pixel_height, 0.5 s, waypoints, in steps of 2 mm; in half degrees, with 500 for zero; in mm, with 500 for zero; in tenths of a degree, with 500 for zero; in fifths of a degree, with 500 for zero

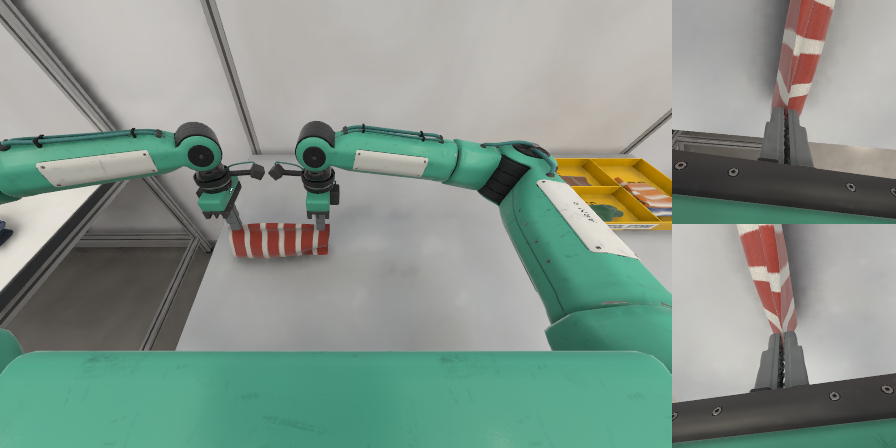R -38 447 347, -1 99 -10, 0 10 99, 3. L -253 449 349, 1 99 -10, 1 -10 -99, 2. Base. Head 0 52. Camera 1359, 0 79 61, 100 0 0

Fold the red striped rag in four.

R321216447478500500503 L241216446479500501498 B500500500 E500500
